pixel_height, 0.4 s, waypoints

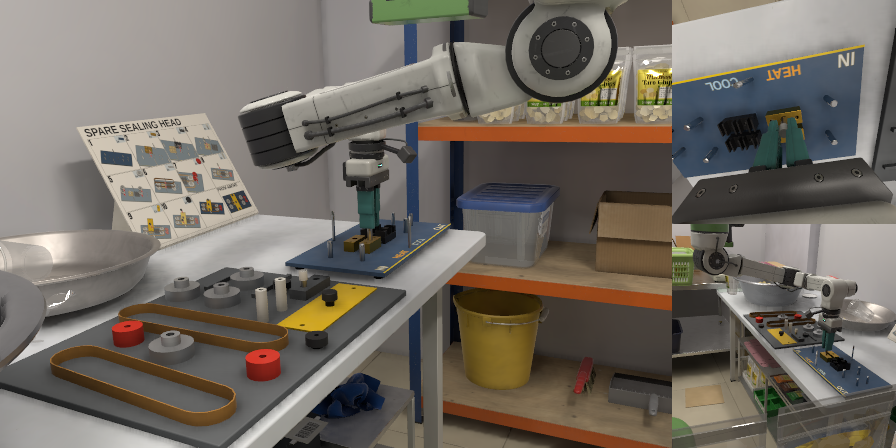R 53 274 1187, 0 100 0, -45 0 -89, 12. Base. Camera 348, -1 23 97, 100 4 0

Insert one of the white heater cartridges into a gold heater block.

R369225064500500500494
